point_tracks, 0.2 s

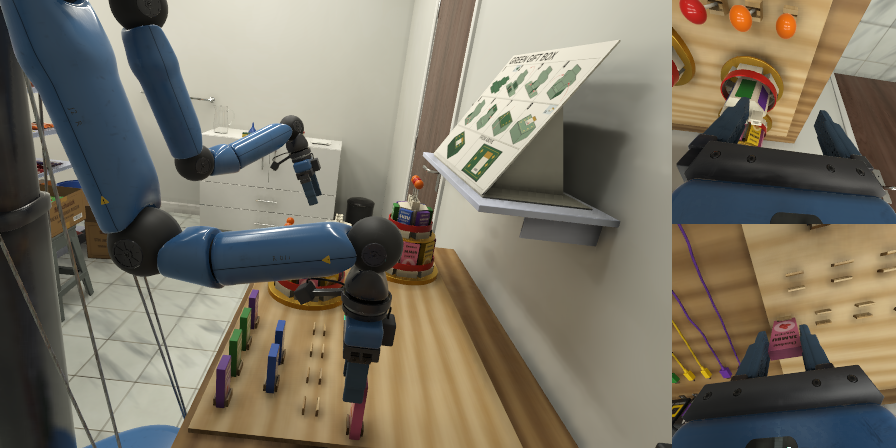R 26 236 622, -11 94 33, 3 -33 94, 43. L -67 -87 1314, 30 91 29, 7 -33 94, 92. Base. Camera 523, 11 -94 -33
0: (363.1, 311.0, 0.582)
1: (352.4, 395.4, 0.592)
2: (352.2, 366.4, 0.652)
10: (301.6, 159.6, 1.279)
11: (315.9, 191.1, 1.366)
12: (311.6, 200.4, 1.261)
base: (0.000, 0.000, 0.000)

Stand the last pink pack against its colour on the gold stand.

0: (363.4, 309.9, 0.582)
1: (352.7, 393.7, 0.593)
2: (352.4, 366.1, 0.650)
